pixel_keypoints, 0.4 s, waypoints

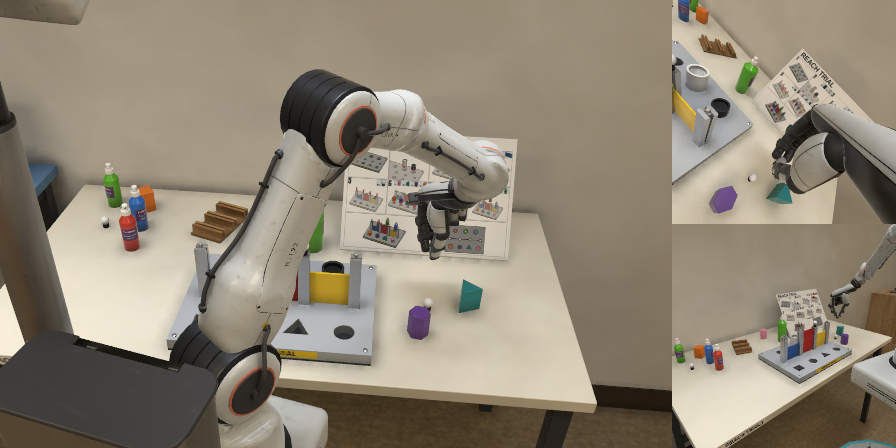R 204 46 1379, 0 82 57, -19 -56 81, 7, tips 22 49 176, 34 74 177, 8 81 178, -15 61 80, -31 60 72. Base. Camera 1736, 2 -83 -56

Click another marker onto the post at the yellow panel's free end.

R547438470546516473542508469t504530488i497488495m500483492r500500500l501500500 B500500500
